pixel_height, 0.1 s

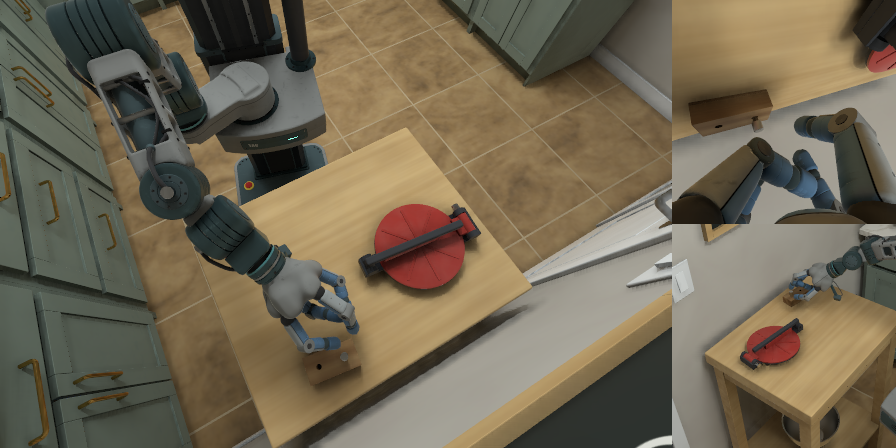R -6 572 43, 64 61 -47, 65 -75 -9, 0, tips 0 28 121, 29 0 157, 0 28 158, -29 0 157. Camera 662, -2 93 38, 100 2 0

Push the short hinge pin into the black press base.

R329340079515510484500t500500500i500500500m500499500r500500500
